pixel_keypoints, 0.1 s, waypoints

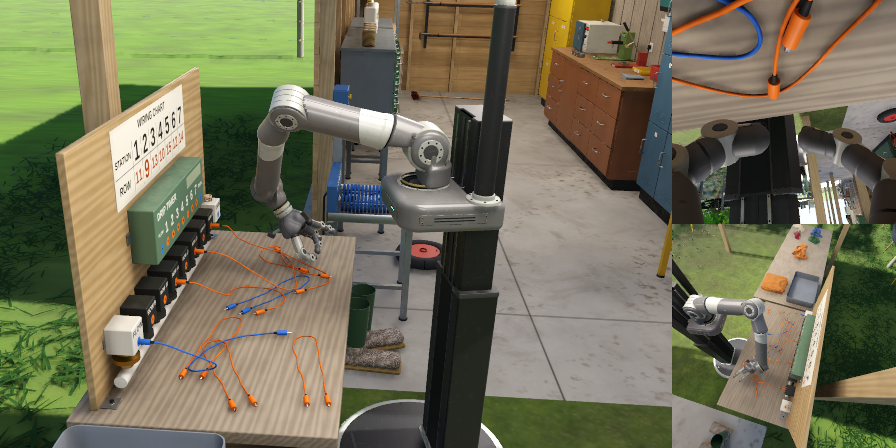R -63 103 2200, 57 79 24, 27 -46 84, 21, tips 0 -23 158, 30 125 157, 0 21 160, -30 125 157. Base. Camera 1005, 3 -93 -38

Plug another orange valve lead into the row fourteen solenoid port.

R462510504481557505485549502t500500500i500500500m500500500r500500500 B500500500
